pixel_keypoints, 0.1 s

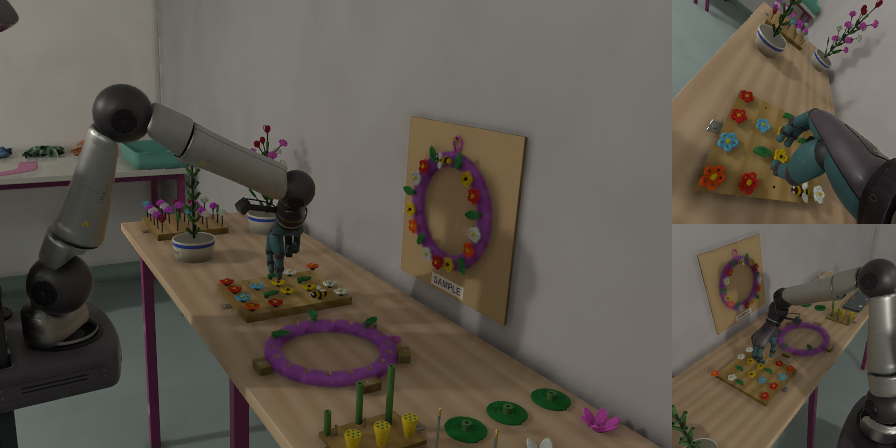R -130 102 1399, -4 96 26, -26 -26 93, 28, tips 15 26 124, 24 68 125, 6 68 125, -10 40 66, -21 39 60. Base. Camera 557, 3 -96 -26

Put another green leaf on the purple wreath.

R440479546442558549438550543t500500501i500500500m500500500r500500499l500500500 B500500500
